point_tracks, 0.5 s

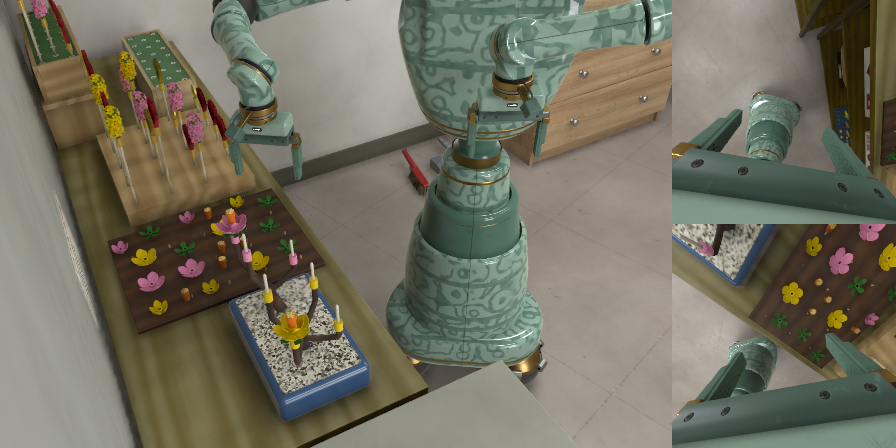R -132 -106 1297, 6 77 63, -97 -9 21, 110. L 314 -139 1236, 6 77 63, -100 1 8, 110. Base. Camera 949, -6 -77 -63
0: (259.2, 115.4, 1.221)
1: (299.3, 171.5, 1.284)
2: (236.1, 166.4, 1.311)
10: (510.1, 90.5, 1.160)
11: (467.8, 148.9, 1.241)
12: (538.6, 147.7, 1.231)
base: (0.000, 0.000, 0.000)

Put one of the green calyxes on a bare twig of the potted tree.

0: (259.2, 115.2, 1.221)
1: (299.3, 171.4, 1.284)
2: (236.2, 166.3, 1.311)
10: (510.2, 90.3, 1.161)
11: (467.8, 148.8, 1.241)
12: (538.6, 147.6, 1.231)
base: (0.067, 0.013, -0.100)
